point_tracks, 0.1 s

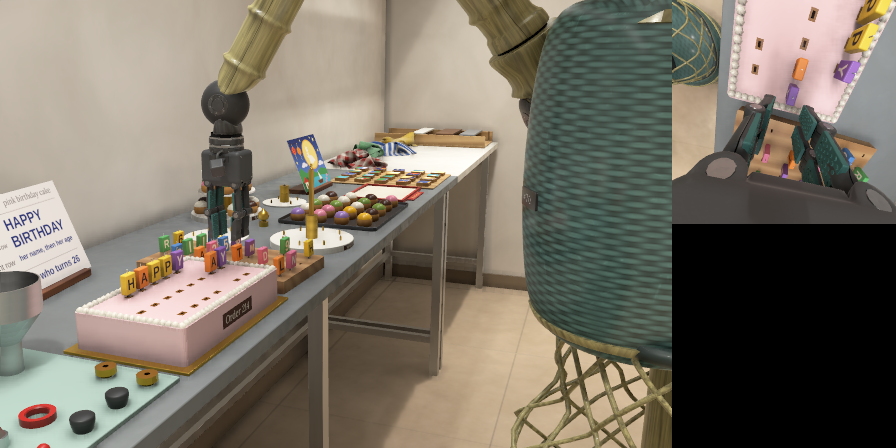R -202 7 1285, -1 97 23, -93 -10 36, 34. Base. Camera 447, 0 -97 -23
0: (226.1, 163.4, 1.257)
1: (240.5, 228.1, 1.275)
2: (215.3, 225.3, 1.295)
base: (0.000, 0.000, 0.000)

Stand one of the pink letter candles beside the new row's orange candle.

0: (240.3, 162.3, 1.301)
1: (254.2, 224.7, 1.320)
2: (229.9, 222.0, 1.340)
